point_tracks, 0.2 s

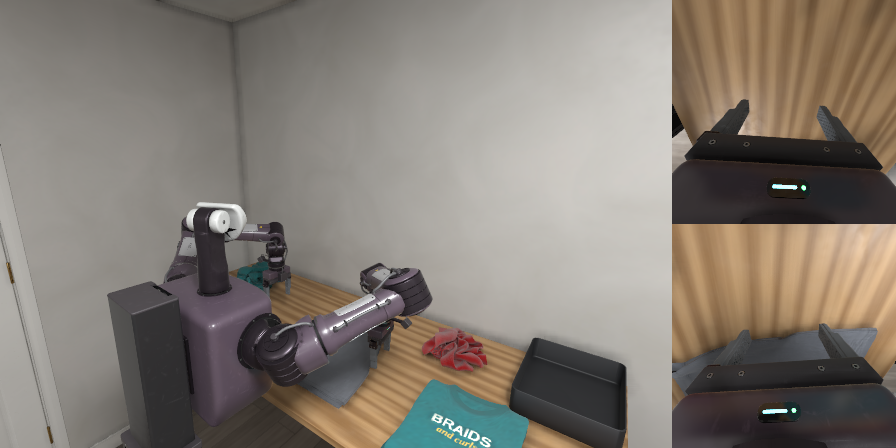R 147 433 1148, 1 97 24, -50 21 -84, 99. L -241 299 1447, 1 97 24, 65 -19 74, 99. Base. Camera 779, 0 -97 -24
0: (380.4, 321.3, 1.119)
1: (386.3, 345.1, 1.198)
2: (372.3, 364.1, 1.098)
10: (275.6, 267.7, 1.417)
11: (287.7, 290.0, 1.491)
12: (265.6, 299.9, 1.403)
base: (0.000, 0.000, 0.000)

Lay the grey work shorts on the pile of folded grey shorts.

0: (379.4, 320.7, 1.122)
1: (385.5, 344.5, 1.200)
2: (371.1, 363.3, 1.101)
10: (277.2, 268.7, 1.412)
11: (289.3, 291.0, 1.485)
12: (267.2, 301.0, 1.397)
